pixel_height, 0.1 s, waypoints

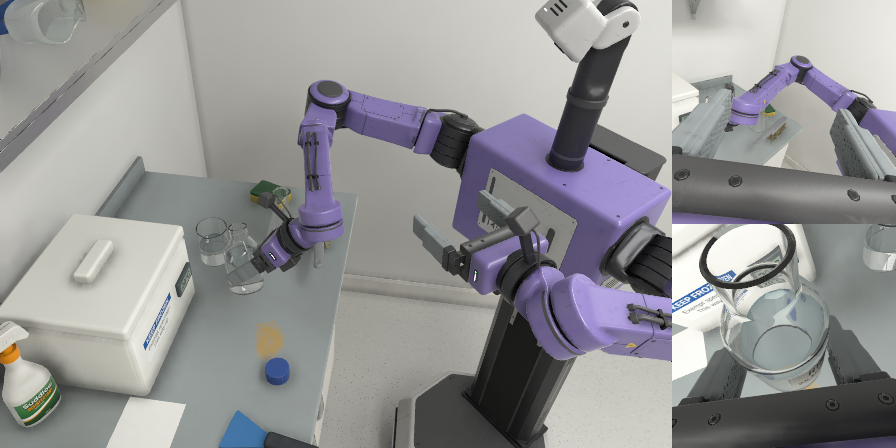R -163 806 795, -74 67 6, 29 23 93, 71. L 170 479 577, -45 7 89, 89 -5 45, 94. Camera 958, 2 65 76, 100 -3 0

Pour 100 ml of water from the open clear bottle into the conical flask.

R273232151463541481490 L454214479500500500500
